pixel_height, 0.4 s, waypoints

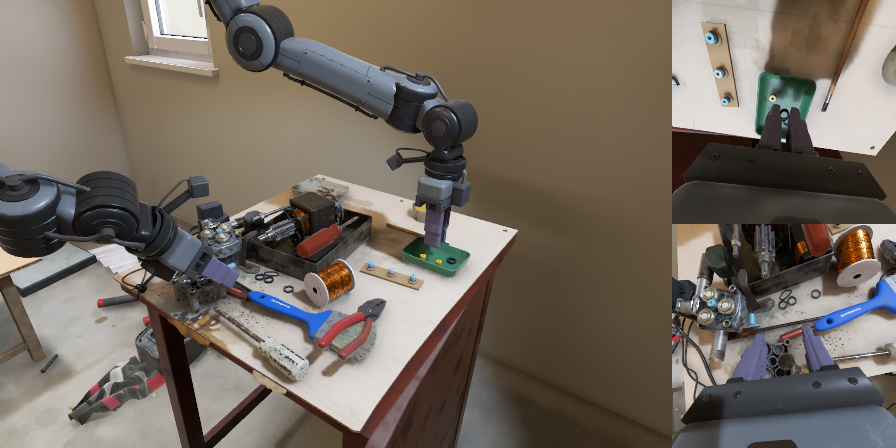R -184 384 563, 42 76 49, 76 1 -65, 50. L 186 388 682, 0 100 0, 61 0 79, 13. Base. Camera 440, 0 47 88, 100 -1 0

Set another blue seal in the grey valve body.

R216270055486500512500 L420228076500499501499 B500500500
